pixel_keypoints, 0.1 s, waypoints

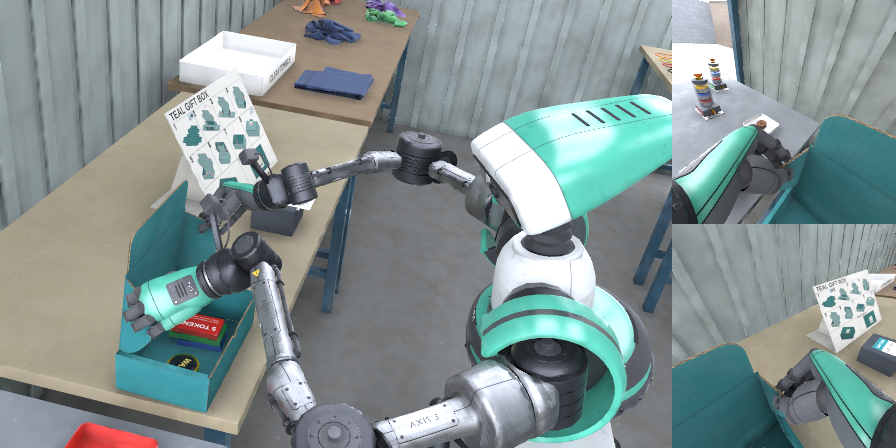R -254 1 1294, -72 69 10, -38 -51 77, 0, tips 16 37 124, 21 51 126, 4 48 124, -12 48 120, -28 49 109. L -306 128 1067, -57 34 75, 71 -26 65, 0, tips 16 -43 124, 23 -56 126, 4 -54 124, -12 -55 120, -28 -52 109. Base. Camera 1683, 12 -86 -50

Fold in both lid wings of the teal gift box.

R413448489366514483363503487t502529486i498482491m501497499r500500500 L347587519321604519308612516t504471485i497521490m501508496r500501499l500500500 B500499500
